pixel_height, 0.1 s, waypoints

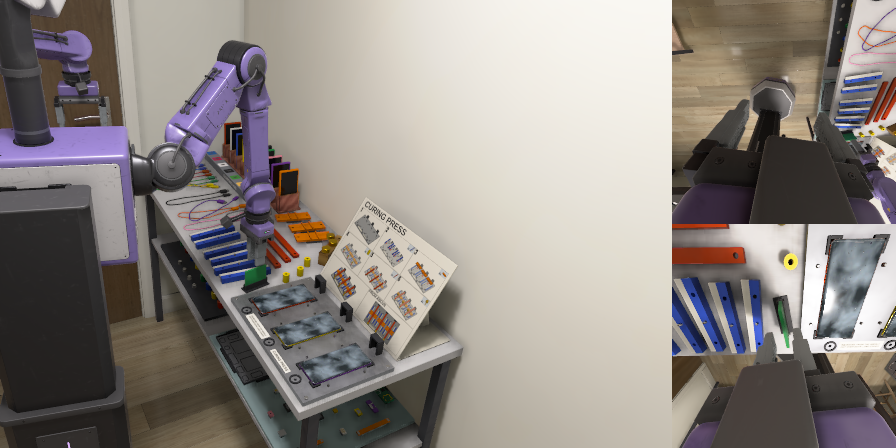R -150 838 1301, 0 100 -1, 65 0 -76, 26. L -644 549 1445, 0 100 0, 95 0 32, 94. Base. Camera 923, 4 48 88, 100 -9 0

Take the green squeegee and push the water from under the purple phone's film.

R255271040501499499500 L083126374500500500500 B500500500
